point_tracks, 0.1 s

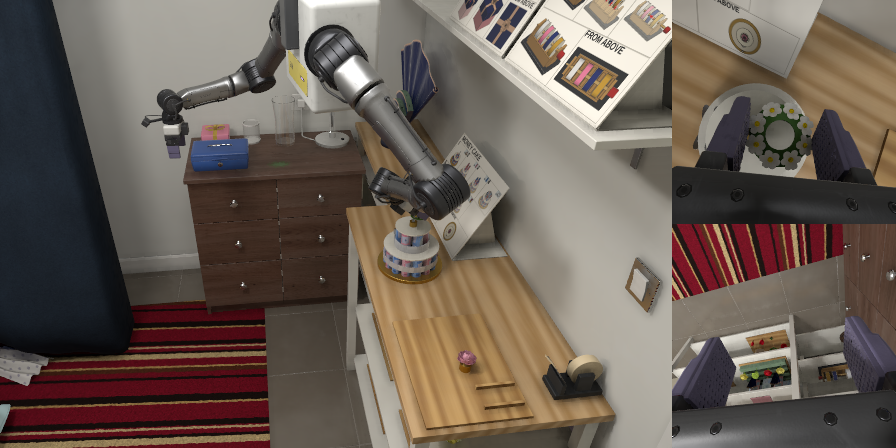R -566 -269 1989, -1 84 54, -6 -54 84, 94. L 255 -46 1684, 67 39 63, 43 49 -76, 54. Base. Camera 1098, 0 -84 -54
0: (171.3, 115.7, 1.924)
1: (173.4, 154.5, 1.941)
2: (179.1, 140.9, 2.037)
10: (395.3, 190.9, 1.609)
11: (426.2, 213.6, 1.656)
12: (412.9, 202.1, 1.712)
base: (0.000, 0.000, 0.000)

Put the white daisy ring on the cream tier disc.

0: (171.2, 115.8, 1.924)
1: (173.4, 154.6, 1.941)
2: (179.1, 141.0, 2.037)
10: (391.4, 190.8, 1.626)
11: (421.1, 211.8, 1.680)
12: (409.0, 201.9, 1.728)
